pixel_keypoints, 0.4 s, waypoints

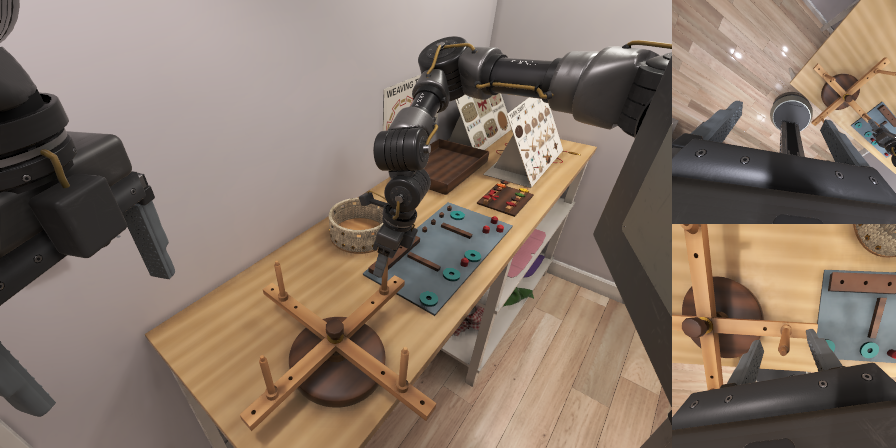R 112 87 843, -13 75 65, 46 -53 71, 61. L -168 69 266, 5 81 58, 28 -57 78, 110. Camera 1552, -5 -81 -58

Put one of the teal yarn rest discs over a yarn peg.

R575465452553545455565514458 L177418500
